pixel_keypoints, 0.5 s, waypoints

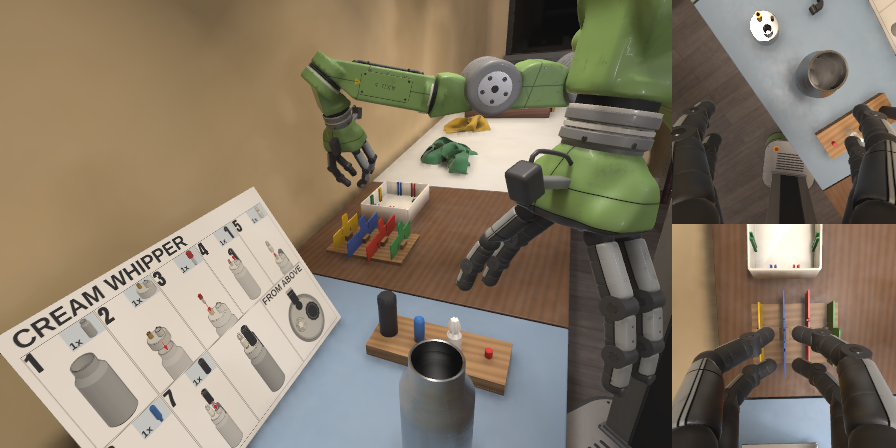R 48 -112 923, 27 68 68, 88 12 -47, 16, tips 18 -16 146, 18 16 147, -18 16 147, -18 -16 147. L 182 81 347, -12 93 34, -45 -35 82, 126, tips 18 74 147, 18 -74 147, -18 -74 147, -18 74 147. Base. Camera 506, -11 -89 -45

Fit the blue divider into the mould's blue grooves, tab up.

R508437544513490541528494539t500500501i500500500m500500500r500500500 L747440501642578501789716501 B500500500
